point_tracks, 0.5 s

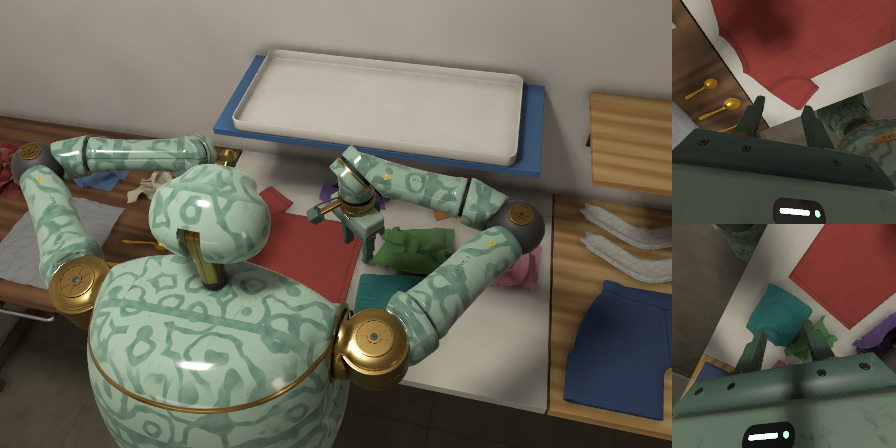R 45 46 1239, 5 67 74, -59 -58 56, 52. L -272 3 1356, 4 66 75, 60 58 -54, 52. Base. Camera 1217, -4 -67 -74
0: (355.9, 204.6, 1.150)
1: (368.3, 256.4, 1.219)
2: (346.5, 235.0, 1.259)
10: (200.7, 186.1, 1.266)
11: (220.0, 233.8, 1.336)
12: (204.0, 214.8, 1.375)
base: (0.000, 0.000, 0.000)

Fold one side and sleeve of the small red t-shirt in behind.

0: (340.7, 229.7, 1.223)
1: (346.9, 277.3, 1.293)
2: (339.1, 255.6, 1.332)
10: (199.7, 227.5, 1.299)
11: (212.9, 272.3, 1.370)
12: (208.9, 252.0, 1.409)
